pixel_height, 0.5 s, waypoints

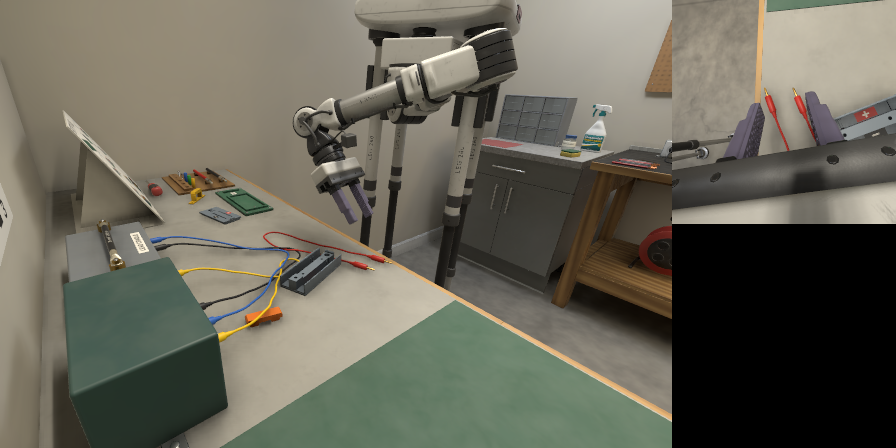R 58 257 647, 49 76 -43, -65 -1 -76, 46. Base. Camera 372, 1 40 92, 100 -3 0

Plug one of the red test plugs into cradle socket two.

R364217101501489500500 B500500500
